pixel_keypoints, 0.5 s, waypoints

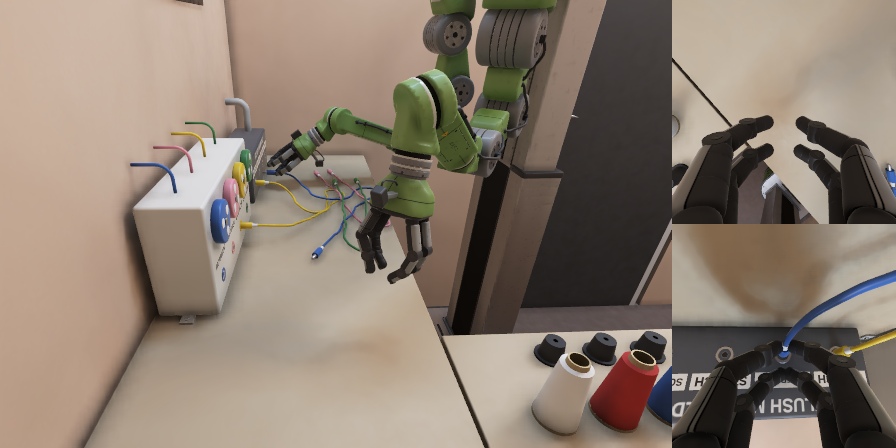R -198 -186 1218, -82 55 16, 14 47 -87, 3, tips 18 -8 146, 18 12 147, -18 6 148, -18 -4 148. L 83 69 596, -17 95 26, -78 -29 55, 24, tips 18 20 146, 18 -20 147, -18 -20 147, -18 20 146. Base. Camera 474, 2 -88 -47

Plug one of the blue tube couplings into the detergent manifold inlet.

R462380498434412495434414501t500509496i500484493m500481491r500518491 L567455500538555502563572498t500500500i500500500m500500500r500501500 B500500500
